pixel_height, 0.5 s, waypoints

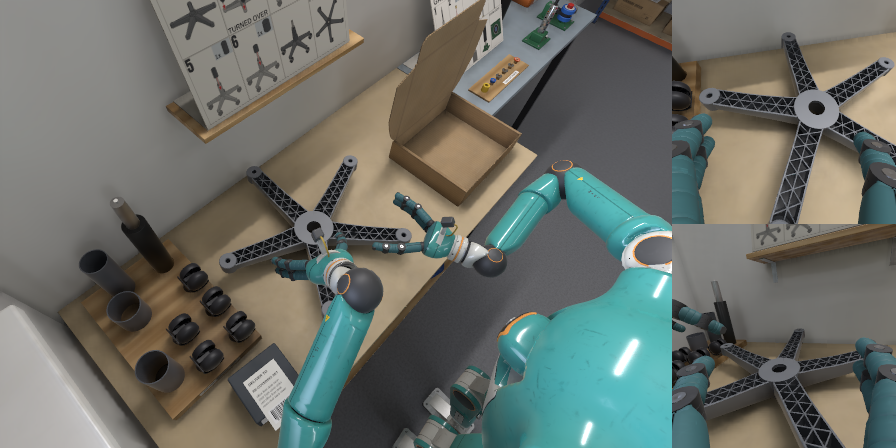R 170 765 467, -91 2 41, 41 7 91, 126, tips 0 -75 146, 12 74 147, -12 74 147. L -12 742 375, -36 69 63, 87 0 50, 126, tips 0 75 145, 12 -74 147, -12 -74 147. Base. Camera 943, 5 86 51, 100 -6 0

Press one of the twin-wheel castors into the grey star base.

R396221157505512492500t500500500i500500500m500500500 L309250202500500500500 B500500500
